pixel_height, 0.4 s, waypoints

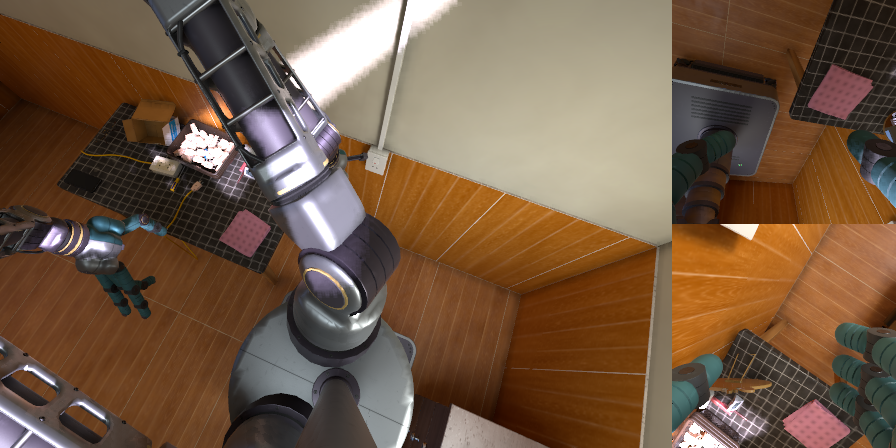R -21 1035 572, 4 97 25, 16 24 -96, 120, tips 0 -83 232, 37 65 234, 0 66 234, -37 66 234. L -552 1015 288, 30 95 8, 10 -12 99, 122, tips 0 84 232, 37 -162 209, 0 -66 234, -37 -162 209. Camera 1362, 0 93 36, 100 0 0

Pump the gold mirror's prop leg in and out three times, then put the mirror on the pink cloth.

R316177307515467492465t500518500i500481500m500481500r500481500 L155258347504484481467t500484500i500498498m500519496r500498498
